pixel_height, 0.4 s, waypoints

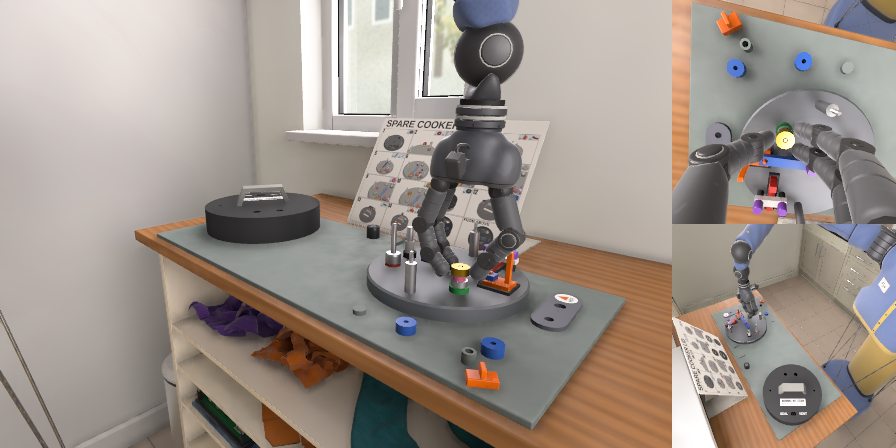R 171 205 530, -3 100 2, -79 -4 62, 23, tips 0 -23 176, 15 22 178, -15 22 178. Base. Camera 278, 0 27 96, 100 1 0

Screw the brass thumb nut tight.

R462260074499411500501t500501500i500500500m500500500 B500501500
